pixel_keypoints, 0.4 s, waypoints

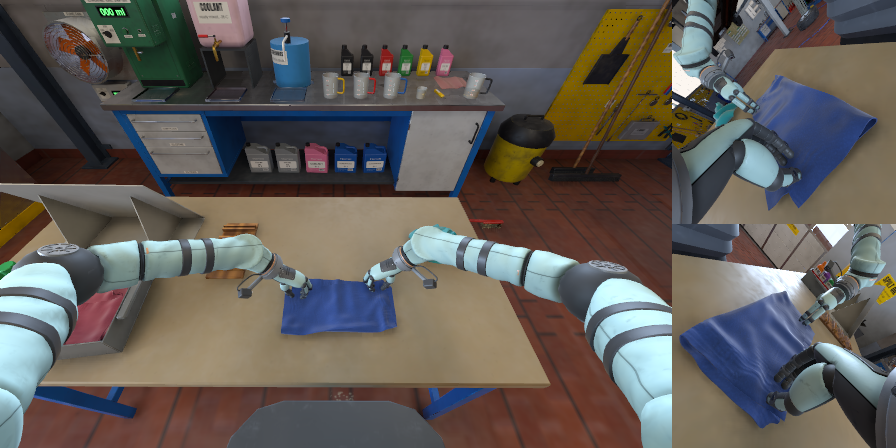R 118 177 714, 0 69 72, -100 0 0, 14, tips 13 26 105, 18 53 105, 3 53 105. L -106 193 698, 0 69 73, -100 0 0, 14, tips 13 -26 105, 18 -53 105, 4 -52 105. Base. Head 0 45. Camera 1503, 0 -69 -72

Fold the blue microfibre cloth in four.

R551562491549598491539598491t500499500i500499500m500499501 L458564508t500500500i500500500m500500500 B500500500
